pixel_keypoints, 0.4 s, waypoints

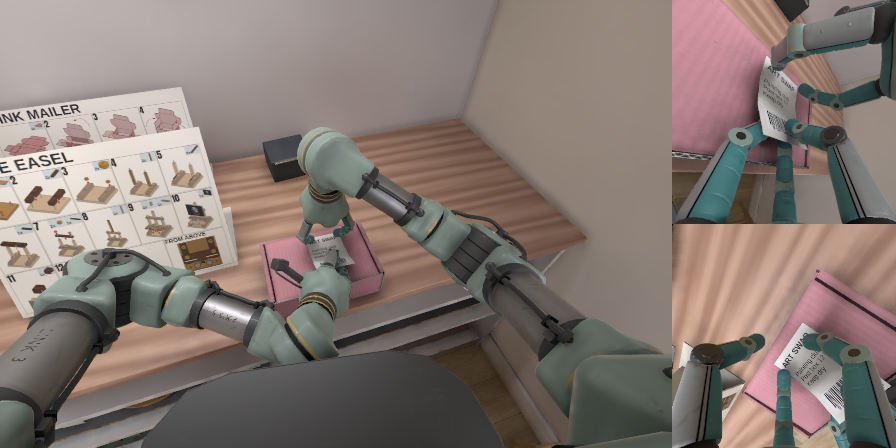R -30 8 682, -8 45 89, 29 86 -41, 50, tips 0 -33 146, 28 17 147, -29 16 147. L -2 84 632, 17 -31 93, 9 -94 -33, 0, tips 0 10 146, 6 -4 147, -4 -1 147. Base. Head -8 49. Camera 1406, 0 -66 -75

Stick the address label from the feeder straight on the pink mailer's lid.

R488464506481484507489530503t500500500i499499500m500500500 L486608501498554501498567501t500491495i487508492m515507491 B500500500
